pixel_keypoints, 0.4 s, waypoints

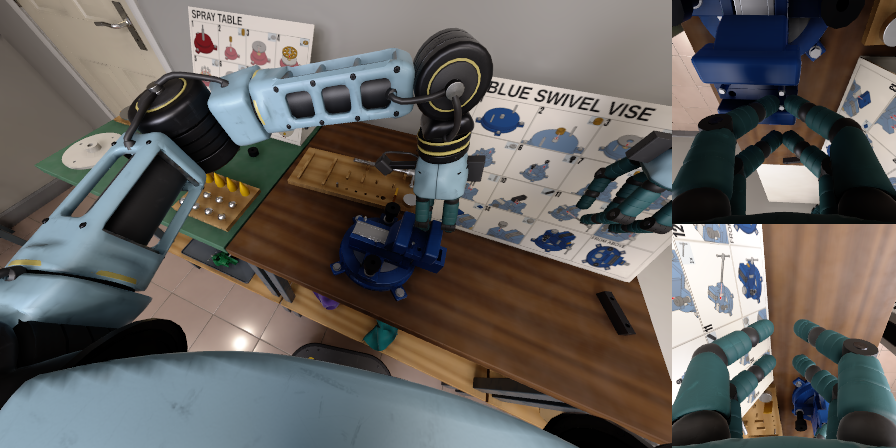R 408 -16 342, 0 56 83, -40 76 -51, 16, tips 19 -16 131, 19 16 131, -19 16 131, -19 -16 131. L 173 -6 382, 28 66 70, 40 -74 54, 3, tips 19 7 131, 19 -11 132, -19 -8 131, -19 6 131. Base. Camera 456, 0 -56 -83

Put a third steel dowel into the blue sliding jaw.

R865384500762472497767494504t500500500i500500500m500499500r500500500 L604404500602481511598506489t500509499i500493500m500493500r500510500 B500500500
